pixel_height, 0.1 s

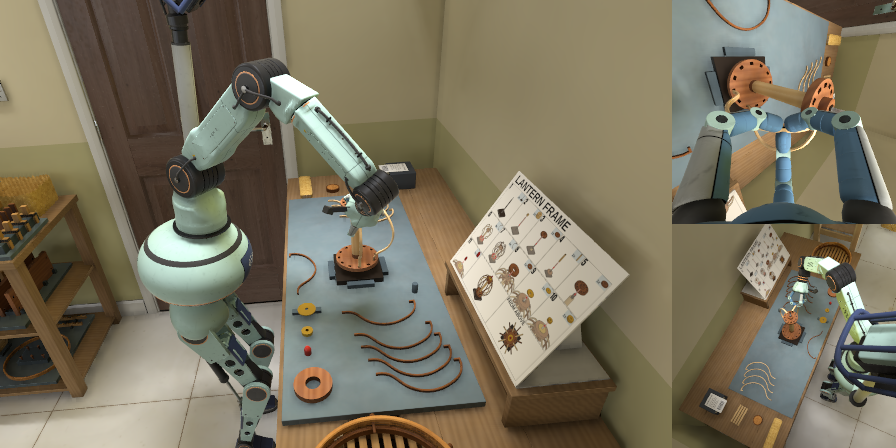R 29 600 1015, -14 67 73, 45 -61 65, 6, tips 0 -10 131, 9 5 131, -12 6 132. Base. Camera 851, -2 52 86, 100 5 0

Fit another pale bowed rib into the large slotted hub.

R356218249500499500494t500503498i494502497m511492491 B500500500
